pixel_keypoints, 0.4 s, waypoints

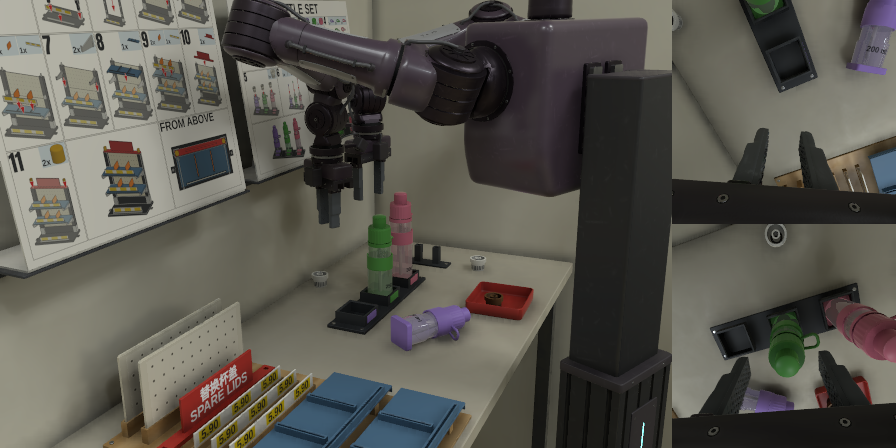R 73 -72 1568, 3 96 28, 64 -23 73, 64. L -14 -8 1425, 2 96 28, 56 22 -80, 28. Base. Camera 632, -3 -96 -28

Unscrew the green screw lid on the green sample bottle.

R531370497520455497543444497 L490407497499497497486490497 B498500501
